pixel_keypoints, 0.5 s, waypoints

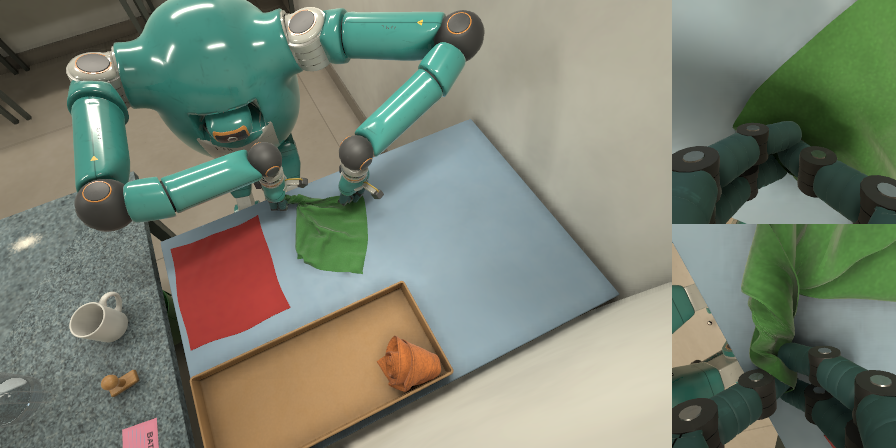R -154 -65 941, -2 30 95, 7 95 -30, 0, tips 0 -2 146, 12 5 147, -12 3 148. L 45 -76 932, 1 30 95, -66 72 -22, 0, tips 0 5 144, 12 2 144, -12 -4 146. Base. Camera 833, -5 -45 -89

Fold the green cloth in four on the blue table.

R437437500444451505444477495t500476500i500520499m500522498 L517429500t500485492i500508496m500513493 B500500500
